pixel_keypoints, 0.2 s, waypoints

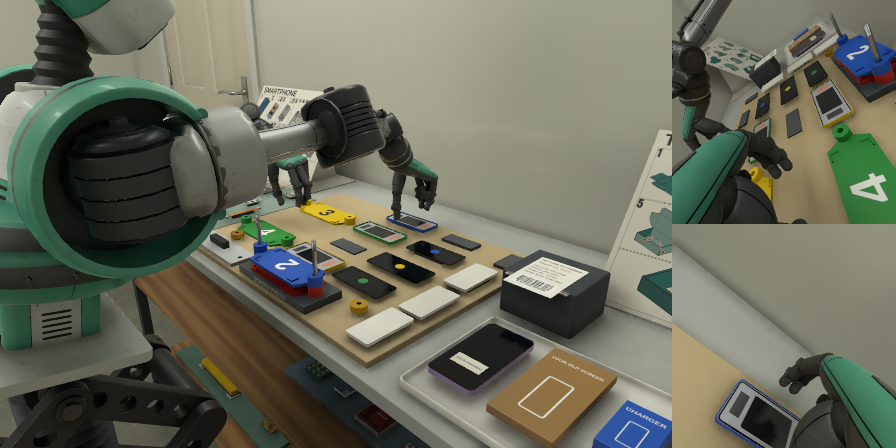R 171 -34 1125, 4 93 37, 76 -27 59, 75, tips 15 2 124, 24 92 126, 7 92 125, -10 40 66, -21 39 60. L -104 -55 1140, 16 96 23, -75 -4 66, 50, tips 15 -14 124, 24 -80 126, 7 -79 125, -10 -41 66, -21 -39 59. Base. Camera 437, -3 -93 -37

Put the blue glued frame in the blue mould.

R575399500560483502586470498t500500500i500499500m500500500r500500500l500500500 L456376581454448580476447580t500500500i500500500m500500500r500500500l500500500 B500500500
